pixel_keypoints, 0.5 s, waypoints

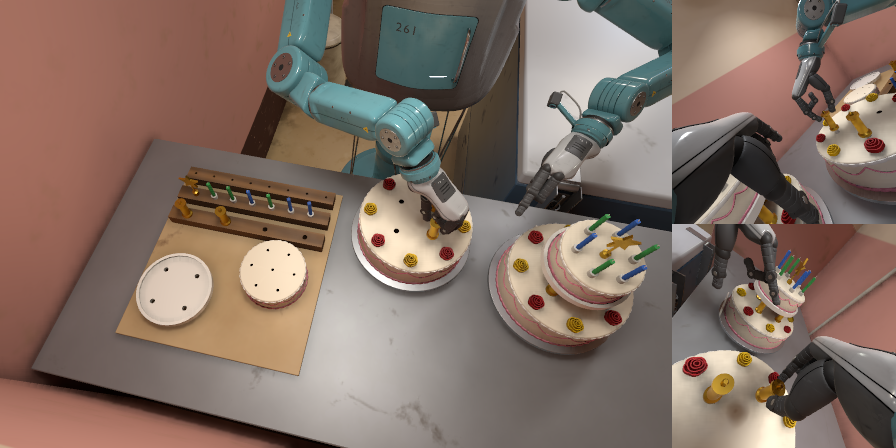R 190 -2 753, 1 46 89, 71 62 -32, 13, tips 15 26 124, 15 65 126, 7 45 63. L 357 -48 751, -35 68 64, 52 -43 74, 71, tips 15 12 123, 15 -104 124, 6 -44 75. Base. Camera 842, 0 -45 -89

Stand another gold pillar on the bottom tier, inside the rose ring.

R559425483543470487558489484t500496500i500506500m499498508 L735383500692446503684476497t500500500i500498500m500500500 B500500500
